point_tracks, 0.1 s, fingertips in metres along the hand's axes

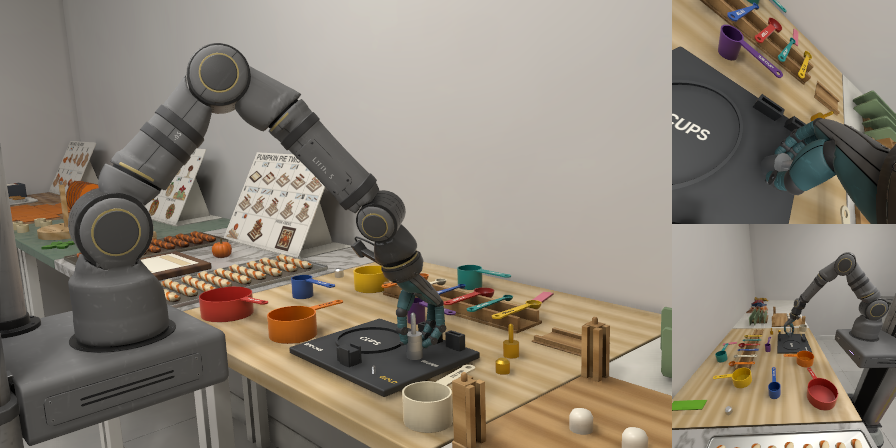R 125 185 1111, -19 98 10, 92 14 37, 20, tips 12 23 104, 18 55 105, 4 57 105. Base. Camera 444, -6 -98 -19
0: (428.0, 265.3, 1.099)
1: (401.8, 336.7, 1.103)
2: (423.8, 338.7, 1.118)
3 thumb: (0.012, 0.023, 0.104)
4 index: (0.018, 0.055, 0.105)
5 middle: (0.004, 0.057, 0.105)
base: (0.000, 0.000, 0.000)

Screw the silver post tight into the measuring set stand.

0: (430.3, 268.5, 1.082)
1: (405.6, 336.2, 1.112)
2: (421.2, 340.5, 1.108)
3 thumb: (0.013, 0.035, 0.101)
4 index: (0.017, 0.049, 0.103)
5 middle: (0.003, 0.053, 0.104)
